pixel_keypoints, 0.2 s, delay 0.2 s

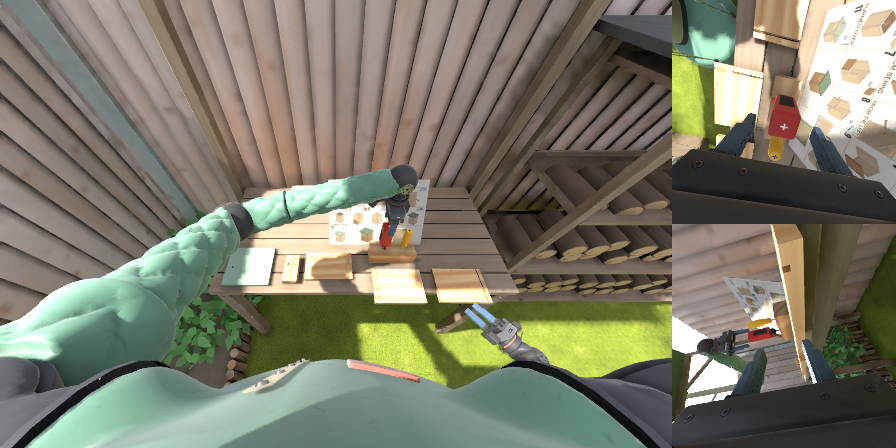R 504 316 827, -62 -61 49, 0 62 79, 50. L 194 -1 815, 1 61 79, 1 -79 61, 75. Base. Head 0 52. Camera 1644, 0 -61 -79

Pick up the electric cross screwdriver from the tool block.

R652656547627612546619621543 L556477548548494541552524544
